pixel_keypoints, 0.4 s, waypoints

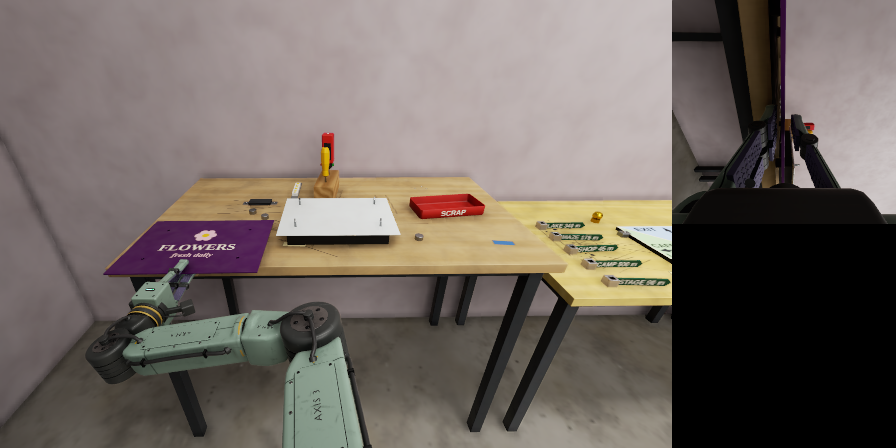R -375 113 757, 4 -48 87, 0 -88 -48, 18. Base. Camera 477, 0 -88 -48

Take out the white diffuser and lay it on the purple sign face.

R319640439349592448344573447 B500500500
